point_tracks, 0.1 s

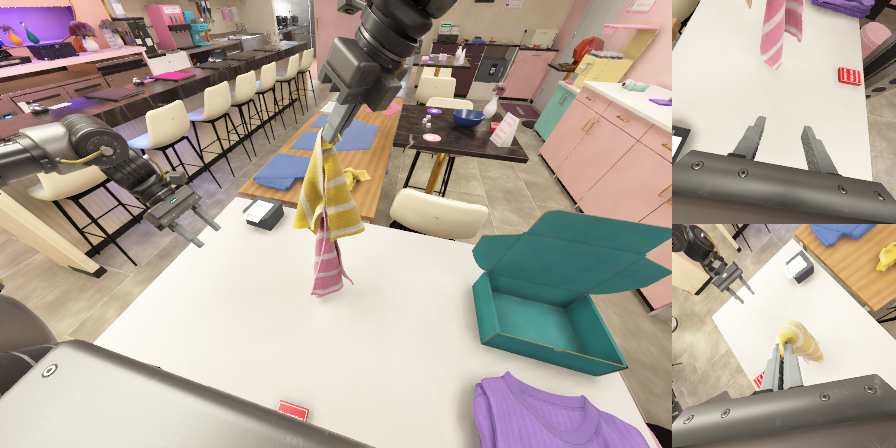R -5 -144 355, -44 47 76, 66 -41 63, 3. L -331 27 575, 59 70 40, -32 66 -68, 50. Base. Head 15 45. Camera 674, 0 -71 -71
0: (376.2, 52.5, 0.263)
1: (327.0, 133.3, 0.347)
2: (336.6, 131.1, 0.362)
10: (164.5, 198.8, 0.527)
11: (196.1, 243.6, 0.551)
12: (215.6, 224.6, 0.599)
base: (0.000, 0.000, 0.000)
head: (0.264, 0.785)

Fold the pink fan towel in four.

0: (371.8, 48.8, 0.259)
1: (327.7, 132.2, 0.348)
2: (337.3, 130.7, 0.360)
10: (169.7, 200.5, 0.533)
11: (201.8, 244.0, 0.552)
12: (221.0, 224.9, 0.599)
